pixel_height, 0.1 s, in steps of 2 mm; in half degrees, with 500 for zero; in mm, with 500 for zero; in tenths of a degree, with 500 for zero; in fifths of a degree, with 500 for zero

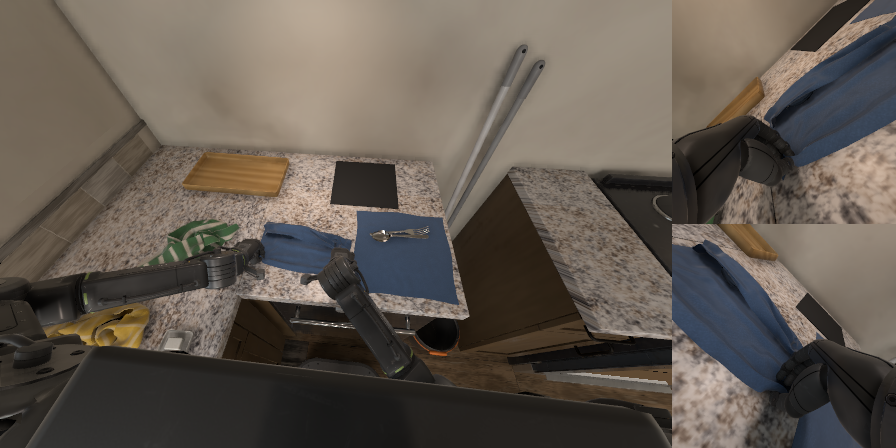R 4 617 280, 0 100 1, 9 -2 100, 16, tips 13 27 103, 17 54 105, 3 55 105, -11 57 103, -24 59 92. L -232 616 312, 1 100 8, -5 8 -100, 0, tips 14 -39 101, 19 -48 105, 4 -46 105, -10 -42 102, -23 -44 92. Base. Head 6 54. Camera 1542, 0 81 58, 100 0 0

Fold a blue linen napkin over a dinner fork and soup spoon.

R336267462501500500501t500503500i500500500m500500500r500495500l501495500 L259258462500500500500t504475484i497520491m500508496r500500500l500500500 B500500500
